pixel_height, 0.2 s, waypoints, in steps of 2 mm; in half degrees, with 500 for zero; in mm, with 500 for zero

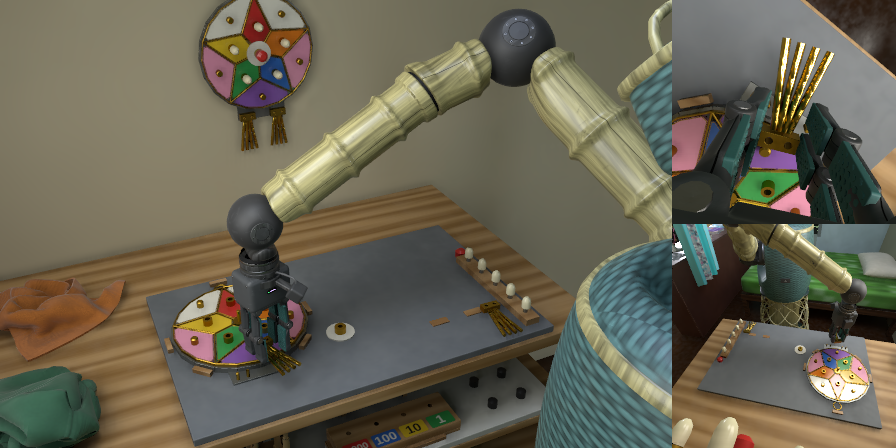R -137 758 948, 1 100 -1, -76 0 -65, 34. Camera 1626, -1 49 87, 100 3 0

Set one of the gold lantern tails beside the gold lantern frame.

R256357431500525500498
